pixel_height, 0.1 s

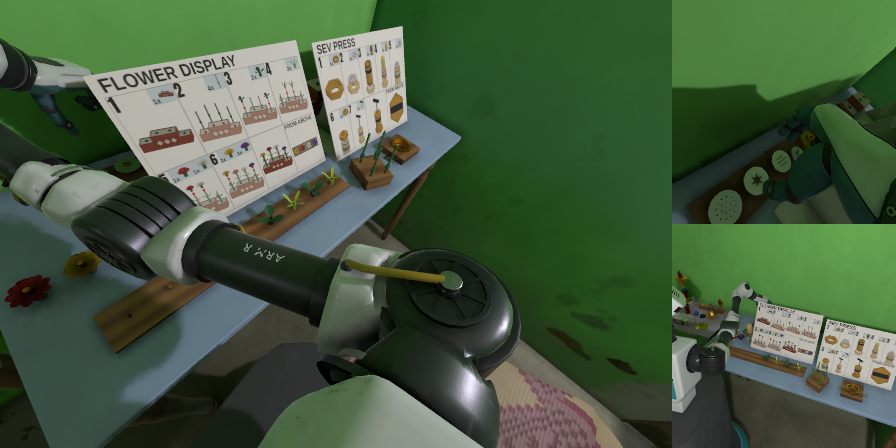R -436 343 454, -9 98 16, 21 -14 97, 62, tips 15 8 125, 24 85 125, 6 85 125, -10 40 66, -21 39 60. Base. Head -56 47. Camera 490, 14 80 59, 98 -17 0

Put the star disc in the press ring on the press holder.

R103135102493486492501t500500500i500500500m500500500r501500500l501500500 B500500500
